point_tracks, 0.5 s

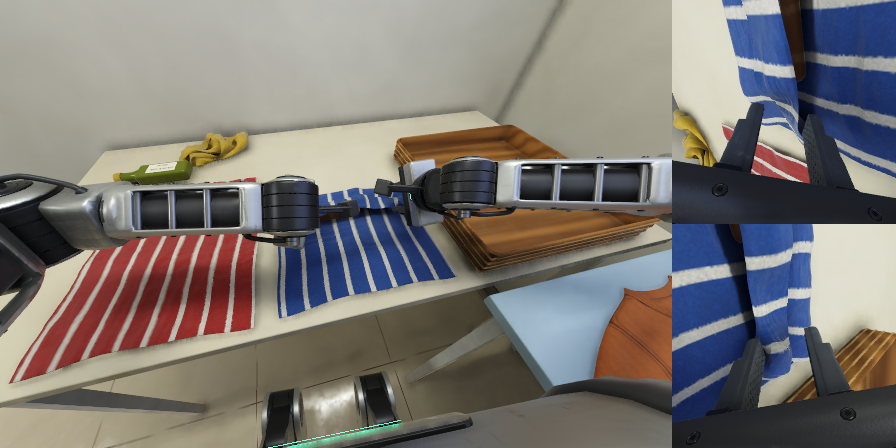R 136 -57 499, -17 -3 99, -17 -98 -6, 35. L -83 -18 462, -16 0 99, -17 99 -3, 35. Base. Head -9 49. Camera 383, 0 -66 -75
0: (426.6, 191.4, 0.380)
1: (397.9, 209.5, 0.500)
2: (393.9, 184.9, 0.497)
10: (293.1, 210.9, 0.343)
11: (292.4, 227.2, 0.461)
12: (296.9, 201.0, 0.463)
base: (0.000, 0.000, 0.000)
head: (-0.151, 0.849)

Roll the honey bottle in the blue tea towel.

0: (431.7, 187.4, 0.364)
1: (400.9, 208.3, 0.484)
2: (396.5, 181.5, 0.481)
10: (284.9, 205.3, 0.312)
11: (286.3, 228.3, 0.428)
12: (292.7, 198.0, 0.433)
